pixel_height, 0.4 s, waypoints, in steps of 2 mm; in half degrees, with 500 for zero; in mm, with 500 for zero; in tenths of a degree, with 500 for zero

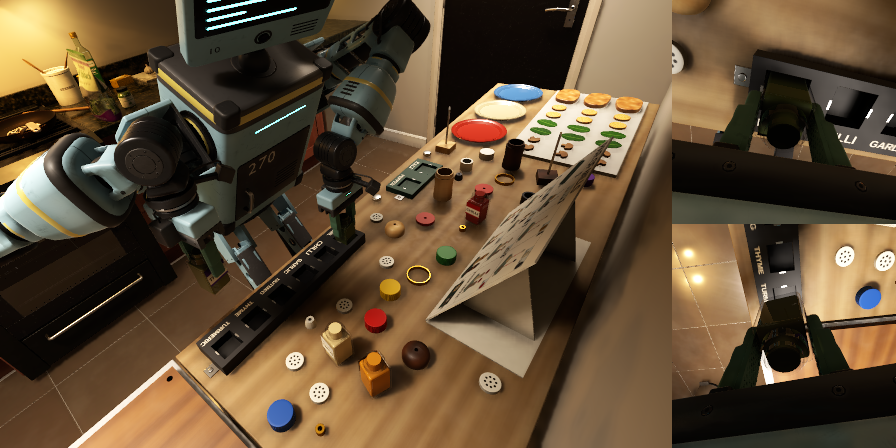R -259 406 418, 1 100 0, 84 -1 -54, 44. L -39 574 683, 0 100 -1, -64 0 -77, 44. Base. Camera 1479, -7 64 77, 99 10 0

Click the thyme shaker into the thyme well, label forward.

R205262536500500500492 L344229447499500500491 B500500500
